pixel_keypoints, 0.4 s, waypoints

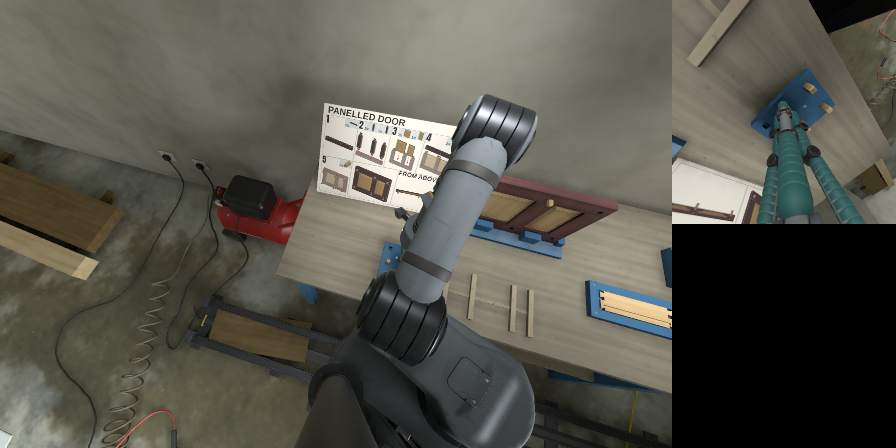R 211 118 884, -5 53 85, -29 81 -52, 12. Base. Camera 1720, 0 -41 -91

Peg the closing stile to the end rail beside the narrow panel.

R582525478571549477570558484 B500501500
